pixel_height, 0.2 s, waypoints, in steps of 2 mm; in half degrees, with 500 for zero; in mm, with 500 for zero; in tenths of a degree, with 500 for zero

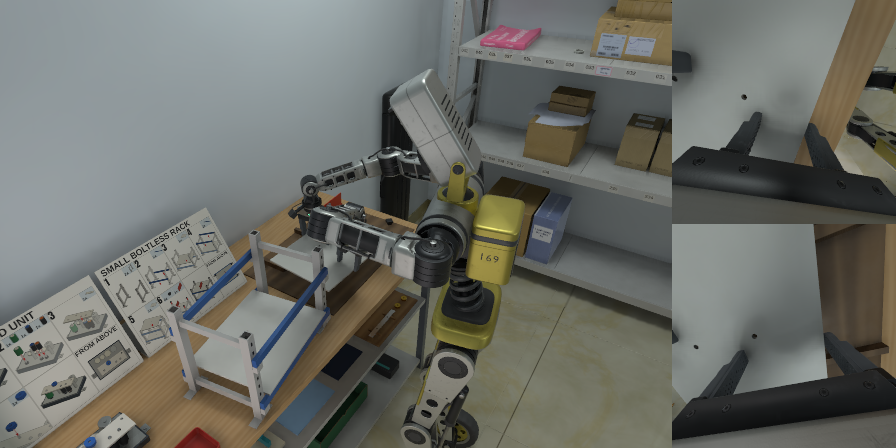R -105 1037 1477, 5 100 -4, -78 6 62, 106. L 8 1041 1325, -9 99 7, 78 11 -62, 61. Base. Camera 1943, -2 55 83, 100 3 0

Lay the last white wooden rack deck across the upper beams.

R315224476497511497498 L339249476503512501498 B500500500
